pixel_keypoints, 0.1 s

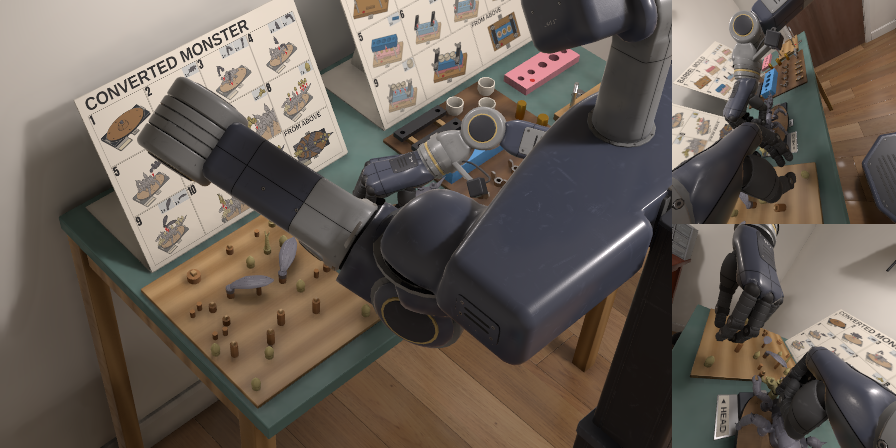R 51 1 1738, -36 73 58, -91 -13 -39, 0, tips 21 44 80, 17 49 125, 6 43 74, -10 40 66, -22 39 59. L 48 82 1631, -1 69 72, -42 65 -63, 14, tips 15 -33 124, 24 -62 125, 6 -62 125, -10 -40 66, -21 -39 59. Base. Camera 1345, 1 -68 -73

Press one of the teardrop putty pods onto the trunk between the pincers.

R558426508536512508525510508t500500500i500498499m500500500r500500500l501500500 L533500504526597503536570504t500502500i500499500m500500500r500500500l500500500 B500500500
